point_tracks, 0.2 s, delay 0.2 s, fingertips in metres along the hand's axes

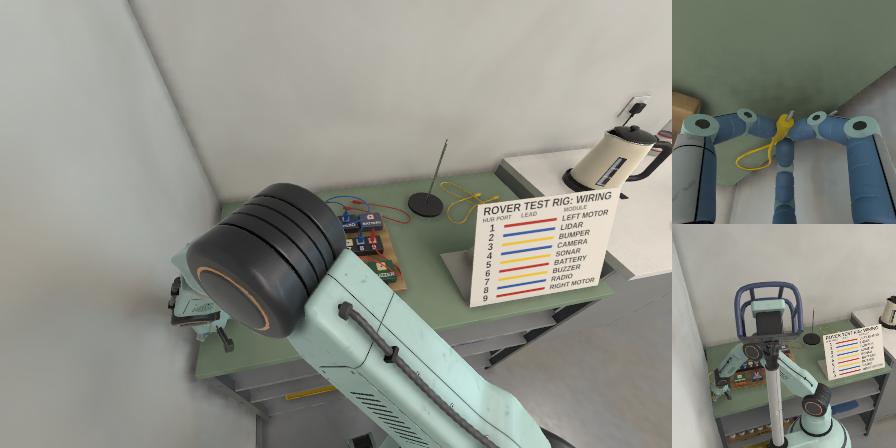R -319 253 698, -23 43 88, -96 2 -26, 12, tips 0 -16 131, 10 7 131, -12 8 132. Base. Camera 1554, 0 -68 -73
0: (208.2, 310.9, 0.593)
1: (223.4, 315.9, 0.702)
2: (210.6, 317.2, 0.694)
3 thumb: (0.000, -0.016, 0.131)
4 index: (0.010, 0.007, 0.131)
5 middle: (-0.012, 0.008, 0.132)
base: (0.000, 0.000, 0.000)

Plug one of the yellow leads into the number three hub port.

0: (208.1, 305.7, 0.578)
1: (222.7, 313.9, 0.684)
2: (215.1, 312.4, 0.682)
3 thumb: (0.000, -0.011, 0.128)
4 index: (0.007, 0.002, 0.128)
5 middle: (-0.008, 0.002, 0.128)
